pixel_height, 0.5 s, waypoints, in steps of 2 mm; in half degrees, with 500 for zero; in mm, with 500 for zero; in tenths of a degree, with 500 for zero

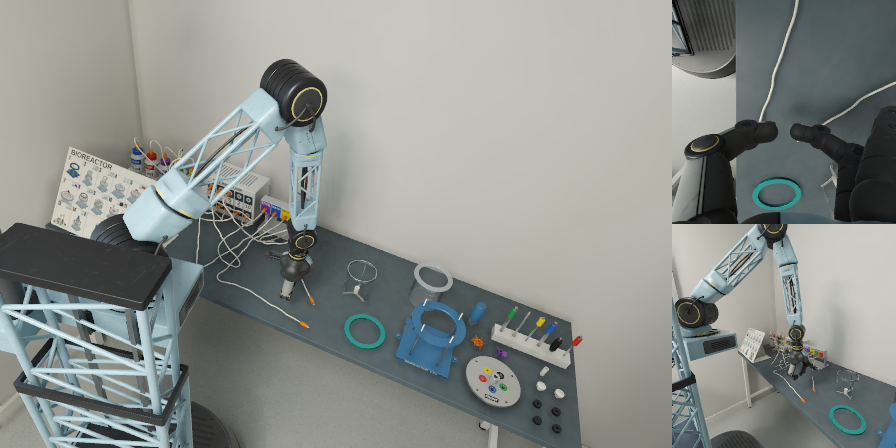R 42 1123 1015, -2 100 7, 25 -6 97, 14, tips 0 -20 158, 30 122 159, 0 18 160, -30 122 159. Base. Camera 2015, 11 62 78, 98 -17 0

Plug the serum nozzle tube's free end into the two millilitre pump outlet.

R302310435500532496499t500500500i500503497m500501500r500504496 B500500500
